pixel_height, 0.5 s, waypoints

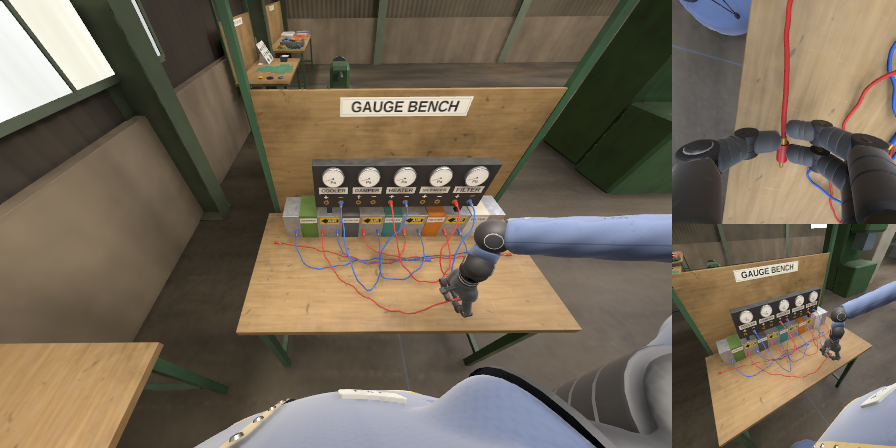R 428 808 357, 11 99 5, -21 -2 98, 4, tips 0 -14 158, 15 11 159, -15 13 160. Base. Camera 889, 0 73 68, 100 1 0

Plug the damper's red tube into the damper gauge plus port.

R427296142500469498496t500510495i500493497m500491496 B500500500
